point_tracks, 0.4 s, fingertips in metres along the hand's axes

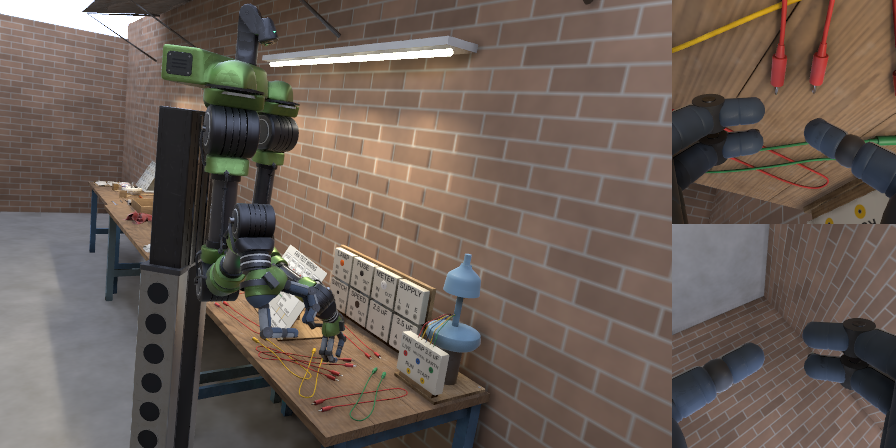R -61 204 979, 66 75 6, 62 -59 52, 24, tips 0 -21 129, 12 20 130, -12 20 130. L -2 442 1645, 8 99 13, 46 -15 87, 24, tips 0 21 130, 12 -20 131, -12 -20 131. Base. Camera 808, 13 -97 -19
0: (262.2, 282.3, 0.972)
1: (296.0, 336.0, 0.968)
2: (310.6, 320.5, 0.991)
3 thumb: (0.000, -0.021, 0.129)
4 index: (0.012, 0.020, 0.130)
5 middle: (-0.012, 0.020, 0.130)
10: (331.2, 323.1, 1.629)
11: (337.4, 355.9, 1.664)
12: (331.1, 361.1, 1.625)
13 thumb: (0.000, 0.021, 0.130)
14 index: (0.012, -0.020, 0.131)
15 middle: (-0.012, -0.020, 0.131)
base: (0.000, 0.000, 0.000)

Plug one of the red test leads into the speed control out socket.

0: (262.1, 282.3, 0.972)
1: (295.9, 336.1, 0.968)
2: (310.6, 320.4, 0.991)
10: (329.9, 326.5, 1.632)
11: (334.8, 358.9, 1.670)
12: (328.3, 364.2, 1.631)
